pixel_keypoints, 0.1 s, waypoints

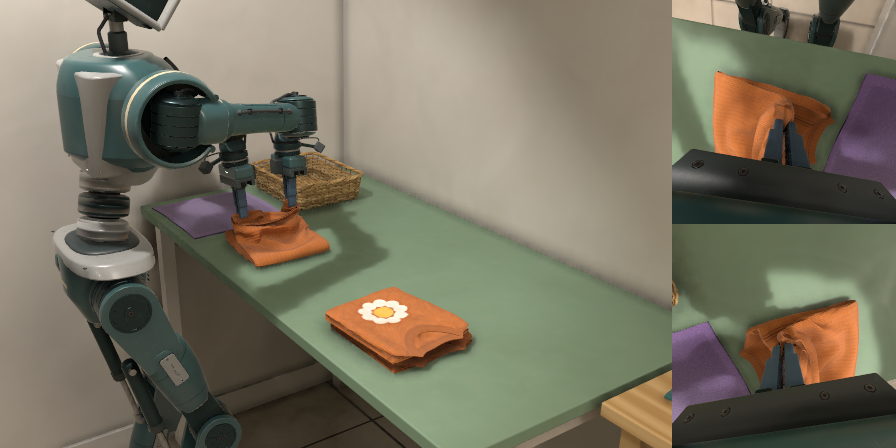R -115 -58 2046, 5 97 24, 51 18 -84, 4. L -231 -28 1976, 11 96 27, -50 -18 85, 6. Base. Camera 1579, -1 -93 -36

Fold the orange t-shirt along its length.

R450403506452471505454472508 L398419507404488505406490508 B500500500
